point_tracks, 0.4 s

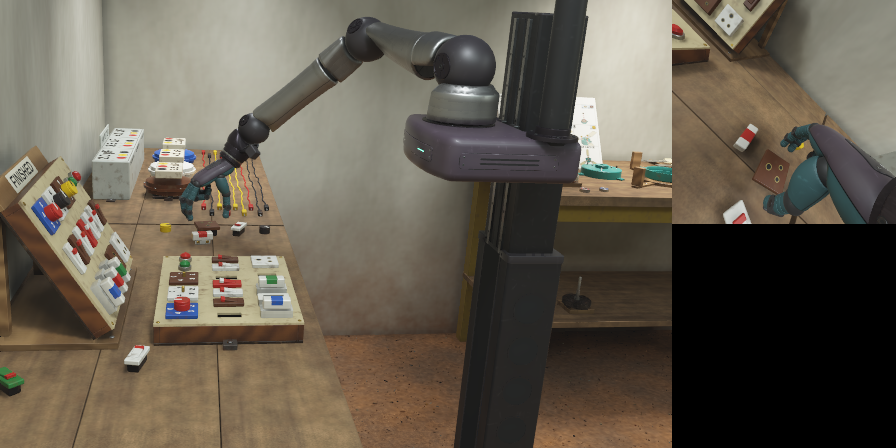R -313 -25 1800, -6 96 28, -93 5 -36, 73, tips 15 3 124, 24 91 126, 6 91 126, -10 40 66, -22 39 59. Base. Camera 559, 6 -96 -28
0: (207.4, 164.6, 1.766)
1: (225.5, 212.1, 1.817)
2: (187.5, 213.6, 1.783)
3: (0.015, 0.003, 0.124)
4: (0.024, 0.091, 0.126)
5: (0.006, 0.091, 0.126)
6: (-0.010, 0.040, 0.066)
7: (-0.022, 0.039, 0.059)
base: (0.000, 0.000, 0.000)

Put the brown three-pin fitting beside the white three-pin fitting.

0: (207.3, 165.5, 1.768)
1: (223.9, 212.9, 1.818)
2: (188.7, 214.3, 1.786)
3: (0.015, 0.008, 0.124)
4: (0.024, 0.087, 0.126)
5: (0.006, 0.086, 0.126)
7: (-0.021, 0.039, 0.059)
